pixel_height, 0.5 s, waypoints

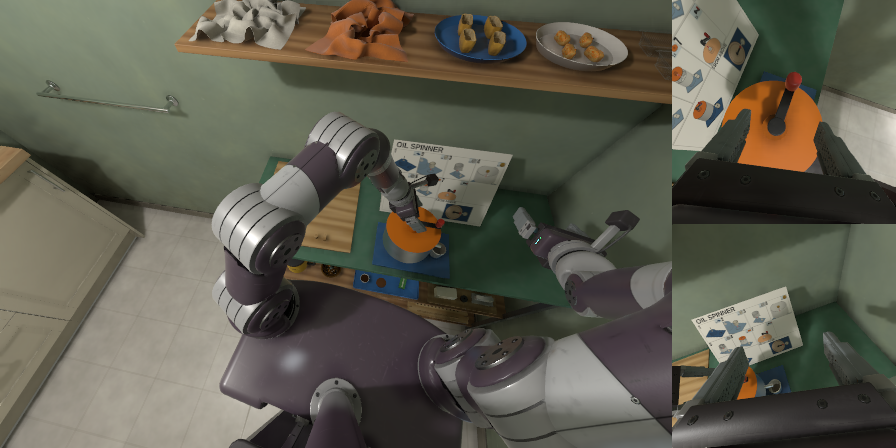R 453 476 268, 32 50 81, 92 2 -39, 94. L 255 666 399, 59 81 -2, -4 0 -100, 80. Base. Camera 925, 0 87 49, 100 0 0

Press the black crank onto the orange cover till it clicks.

R544222449500500500500 L406219316500500500500 B500500500
